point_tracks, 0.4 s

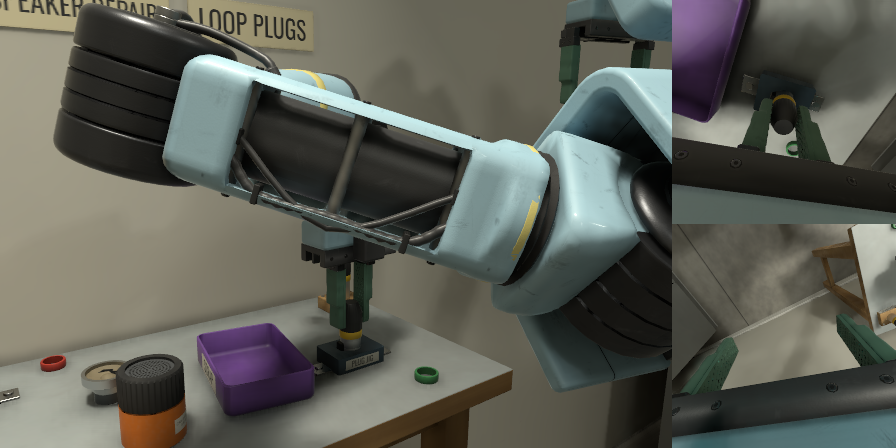R 368 -177 740, 0 98 19, -94 7 -35, 110. L 17 111 661, 0 98 20, 78 -12 61, 27. Base. Camera 298, 0 -98 -19
0: (610.7, 2.0, 0.717)
1: (636.9, 95.1, 0.762)
2: (564.8, 93.6, 0.717)
10: (349.2, 217.1, 0.636)
11: (362.9, 308.7, 0.675)
12: (333.6, 317.3, 0.646)
base: (0.000, 0.000, 0.000)

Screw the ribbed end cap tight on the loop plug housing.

0: (610.9, 1.9, 0.716)
1: (637.1, 95.1, 0.762)
2: (565.0, 93.5, 0.717)
10: (349.9, 217.1, 0.636)
11: (356.9, 313.3, 0.659)
12: (340.8, 312.3, 0.662)
